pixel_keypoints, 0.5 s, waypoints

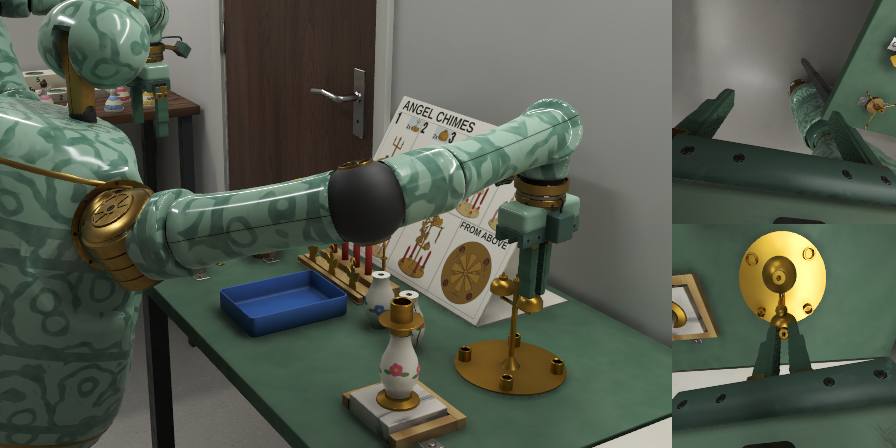R 261 83 1224, -1 94 34, 78 -21 59, 11. L -355 -192 1757, -1 94 35, 54 30 -79, 110. Base. Camera 636, 1 -94 -35

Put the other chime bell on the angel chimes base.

R702463500682597496705584503 L311256500 B500500500
